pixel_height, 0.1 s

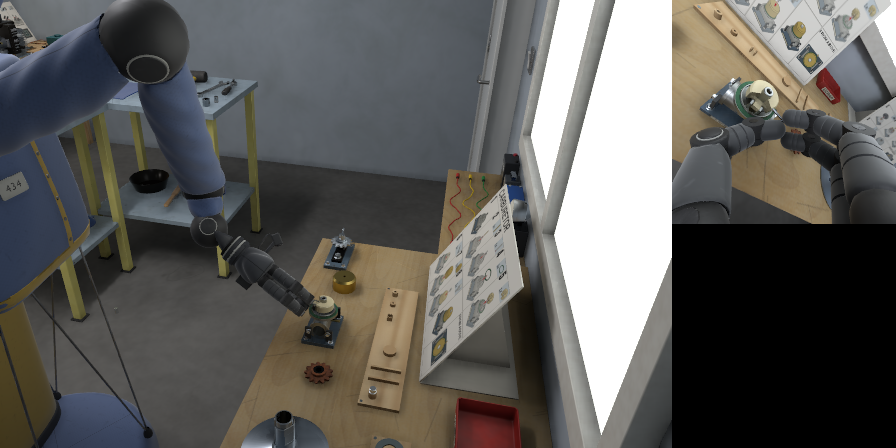R -43 719 903, 79 54 -30, 12 -61 -78, 0, tips 0 -10 158, 15 7 160, -15 7 159. Base. Camera 810, 1 50 87, 100 -2 0

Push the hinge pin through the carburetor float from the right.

R303311081498501500500t500501500i500500499m500500500 B500500500
